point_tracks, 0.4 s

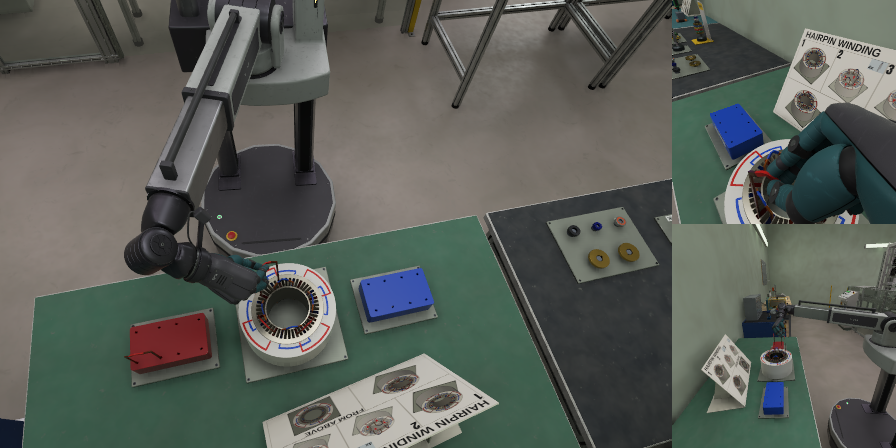R -155 94 878, 30 -3 95, 77 60 -22, 0, tips 15 40 122, 24 53 121, 7 54 122, -8 28 68, -16 30 59. Base. Camera 1081, 7 -47 -88
0: (228.3, 277.6, 0.763)
1: (256.1, 265.5, 0.880)
2: (263.2, 271.5, 0.875)
3: (0.015, 0.040, 0.122)
4: (0.024, 0.053, 0.121)
5: (0.007, 0.054, 0.122)
6: (-0.008, 0.028, 0.068)
7: (-0.016, 0.030, 0.059)
base: (0.000, 0.000, 0.000)

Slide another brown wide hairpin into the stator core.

0: (232.1, 287.3, 0.808)
1: (258.0, 274.5, 0.925)
2: (264.8, 280.3, 0.921)
3: (0.017, 0.057, 0.114)
4: (0.022, 0.046, 0.118)
5: (0.006, 0.045, 0.118)
6: (-0.009, 0.028, 0.065)
7: (-0.015, 0.030, 0.061)
